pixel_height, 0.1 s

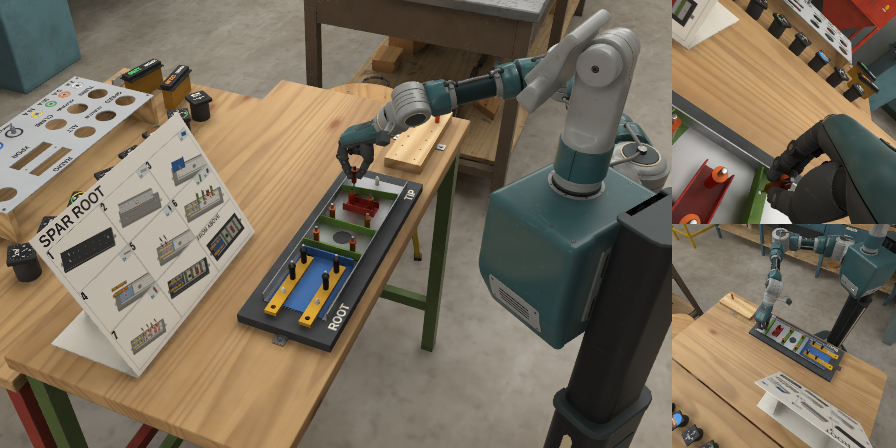R 37 940 1297, -5 100 2, -91 -5 41, 4, tips 15 36 124, 24 52 126, 6 57 126, -10 41 61, -22 40 55. Base. Camera 1013, 0 64 77, 100 0 0

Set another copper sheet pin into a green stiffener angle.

R353173068501500500496t500505499i500498499m500497499r500500500l500499501 B500500500
